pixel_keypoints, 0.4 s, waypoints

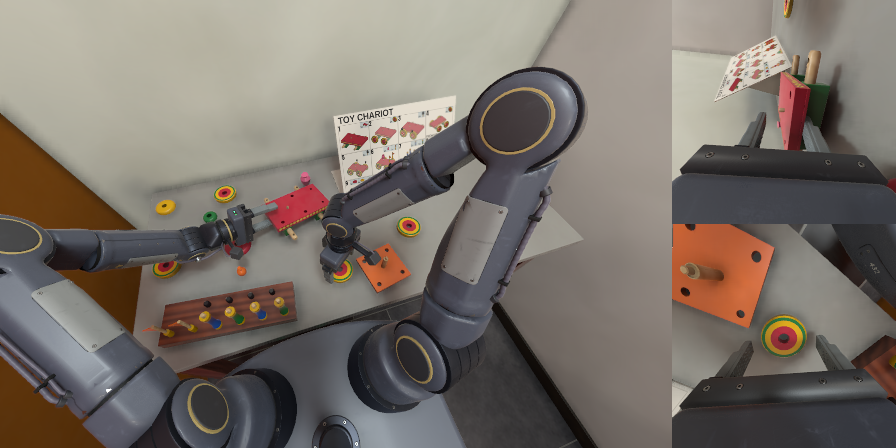R 11 110 684, 0 57 82, -56 68 -47, 91. L -186 -30 741, 78 -35 51, -18 66 73, 50. Base. Camera 669, 0 -57 -82

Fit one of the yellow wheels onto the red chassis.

R504525500 L396505500436486476436480525 B500500500
